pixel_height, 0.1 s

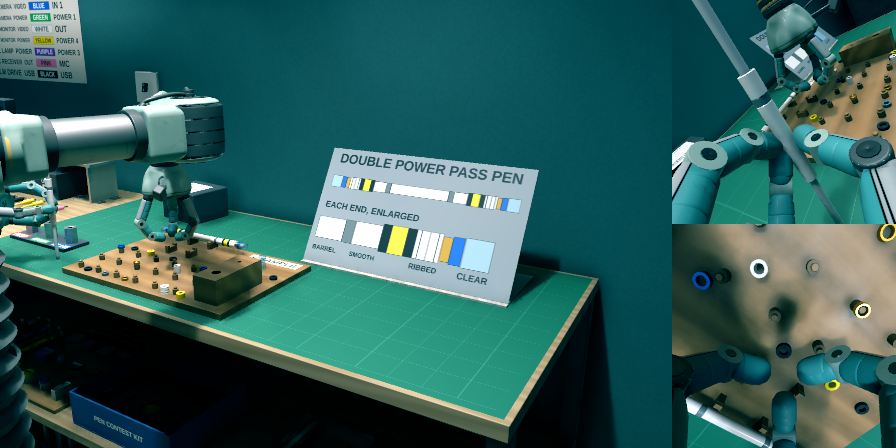R -321 389 1178, 0 100 0, -92 0 40, 22, tips 0 -19 133, 16 9 132, -16 10 133. L -569 336 1222, 100 1 2, 2 -1 -100, 5, tips 0 16 147, 6 -5 144, -5 -6 143. Base. Camera 446, 0 29 96, 100 0 0

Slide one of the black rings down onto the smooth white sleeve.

R173247039500500500501i500500500m500500499 L049208106500500501496t501479489i486512490m512514489 B500500500
